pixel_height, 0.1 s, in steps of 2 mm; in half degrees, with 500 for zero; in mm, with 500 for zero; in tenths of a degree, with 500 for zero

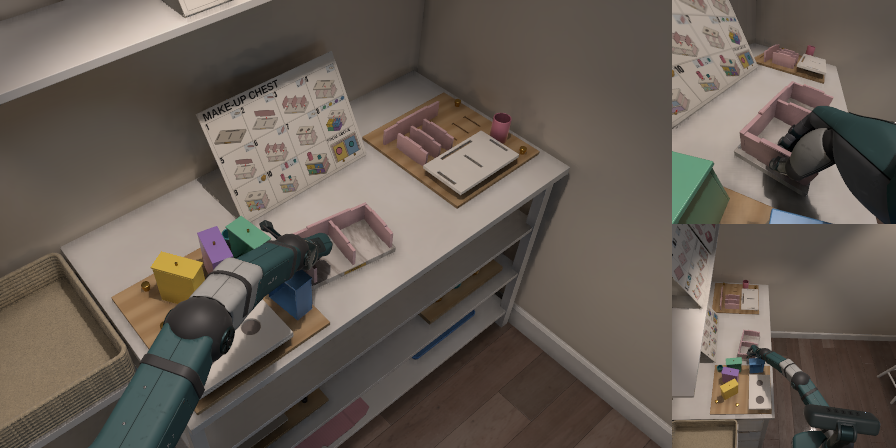R -69 1145 979, -32 88 34, 81 7 58, 4, tips 15 35 124, 20 55 125, 4 55 125. Base. Camera 1980, 0 73 69, 100 0 0

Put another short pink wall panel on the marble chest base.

R304256417500500500506t500496500i500504500m500504500
